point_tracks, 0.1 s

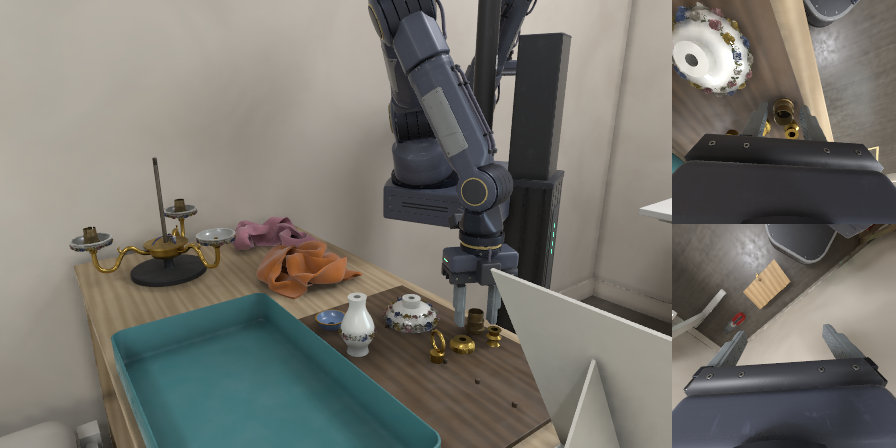R 538 -413 1586, 2 96 29, -100 1 4, 110. L 235 156 809, 2 96 29, 99 -6 11, 45. Base. Camera 430, -2 -96 -29
0: (500.5, 59.7, 1.551)
1: (517.6, 97.6, 1.584)
2: (477.8, 98.5, 1.589)
10: (479.1, 248.9, 0.773)
11: (492.9, 314.3, 0.812)
12: (455.6, 317.4, 0.805)
base: (0.000, 0.000, 0.000)

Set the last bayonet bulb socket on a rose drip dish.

10: (478.8, 248.8, 0.774)
11: (481.3, 315.1, 0.810)
12: (466.8, 316.3, 0.807)
